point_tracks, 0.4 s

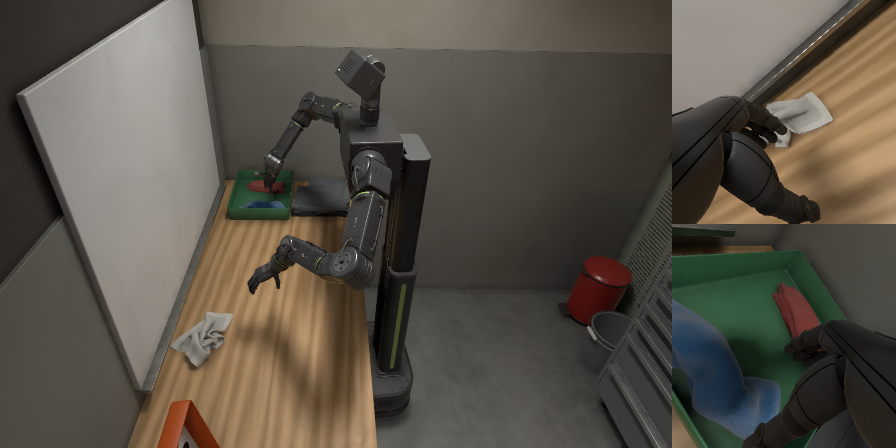R -314 -157 2109, 2 87 50, -36 -46 81, 81, tips 13 -10 103, 17 89 104, 3 89 106, -11 90 102, -23 87 86. L -238 212 1519, -3 80 60, 99 -4 10, 70, tips 12 2 104, 18 -81 106, 3 -81 105, -11 -81 102, -23 -80 89. Base. Camera 1254, 2 -81 -59
0: (265.8, 165.7, 2.049)
1: (270.8, 193.9, 2.068)
2: (265.7, 185.4, 2.150)
3: (0.013, -0.010, 0.103)
4: (0.017, 0.089, 0.104)
5: (0.003, 0.089, 0.106)
6: (-0.011, 0.090, 0.102)
7: (-0.023, 0.087, 0.086)
10: (262.2, 259.0, 1.447)
11: (278.1, 285.0, 1.523)
12: (251.3, 286.6, 1.514)
13: (0.012, 0.002, 0.104)
14: (0.018, -0.081, 0.106)
15: (0.003, -0.081, 0.105)
16: (-0.011, -0.081, 0.102)
17: (-0.023, -0.080, 0.089)
base: (0.000, 0.000, 0.000)

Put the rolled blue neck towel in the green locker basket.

0: (268.2, 171.3, 2.068)
1: (275.1, 198.6, 2.093)
2: (266.7, 190.2, 2.168)
3: (0.013, -0.010, 0.104)
5: (0.003, 0.089, 0.105)
6: (-0.011, 0.089, 0.102)
7: (-0.023, 0.088, 0.085)
10: (262.2, 259.1, 1.447)
11: (278.0, 285.1, 1.523)
12: (251.4, 286.6, 1.514)
13: (0.013, 0.002, 0.105)
14: (0.018, -0.080, 0.106)
17: (-0.023, -0.079, 0.090)
